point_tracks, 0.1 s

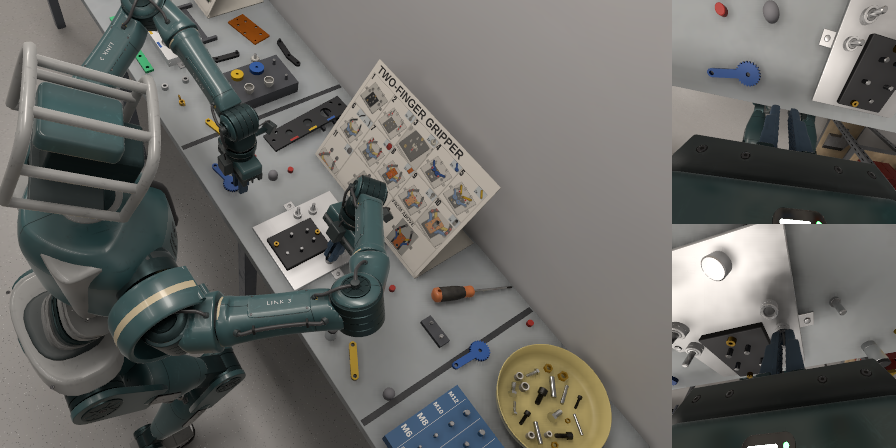R -10 69 1335, -37 63 68, 56 74 -38, 6. L -215 -89 1323, -13 52 84, 55 74 -38, 13. Base. Camera 1995, 13 -53 -84
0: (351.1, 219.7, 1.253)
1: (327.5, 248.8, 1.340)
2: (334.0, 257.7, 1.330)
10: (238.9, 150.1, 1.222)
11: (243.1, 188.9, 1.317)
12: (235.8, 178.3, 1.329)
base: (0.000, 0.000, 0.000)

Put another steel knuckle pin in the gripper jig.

0: (351.0, 220.0, 1.254)
1: (325.7, 246.6, 1.344)
2: (335.7, 260.4, 1.328)
10: (239.0, 150.1, 1.222)
11: (243.2, 189.0, 1.317)
12: (235.9, 178.4, 1.330)
